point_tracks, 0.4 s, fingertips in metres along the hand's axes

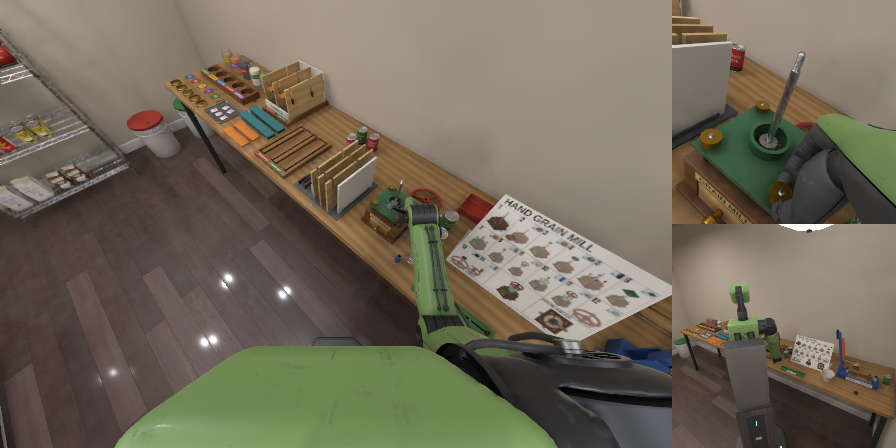R 225 -25 809, -21 41 89, 50 -73 46, 8, tips 10 30 124, 15 61 125, 7 45 63, -10 43 56. Base. Head 0 58. Camera 803, 0 -53 -85
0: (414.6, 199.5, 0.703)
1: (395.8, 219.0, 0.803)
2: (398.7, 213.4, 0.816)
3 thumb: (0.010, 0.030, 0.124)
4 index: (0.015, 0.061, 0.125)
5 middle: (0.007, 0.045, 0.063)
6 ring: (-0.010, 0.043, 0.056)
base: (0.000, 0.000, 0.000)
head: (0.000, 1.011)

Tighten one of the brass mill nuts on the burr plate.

0: (415.1, 199.6, 0.701)
1: (396.6, 218.2, 0.803)
2: (398.7, 214.2, 0.813)
3 thumb: (0.013, 0.034, 0.123)
4 index: (0.016, 0.057, 0.124)
6 ring: (-0.010, 0.042, 0.056)
